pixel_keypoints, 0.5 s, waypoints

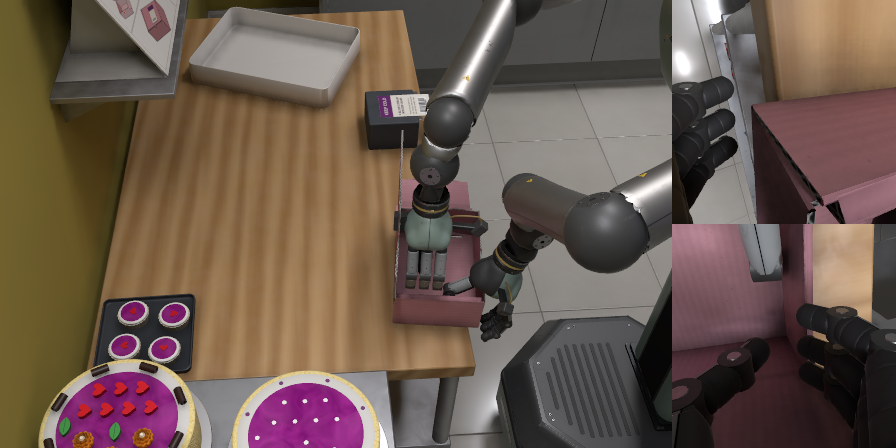R 152 88 1378, 0 78 63, -8 62 -78, 18, tips 0 -19 145, 23 17 146, 0 17 146, -23 17 147. L 238 171 1446, -38 71 59, -92 -35 -17, 67, tips 0 43 145, 23 -41 147, 0 -41 147, -23 -40 146. Base. Camera 1992, -2 -69 -73

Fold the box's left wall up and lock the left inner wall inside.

R590508509585574510585600507t500500499i500500500m500500499r500500500 L660575503608631503648652502t500496500i500500500m500500500r500500500 B500500500
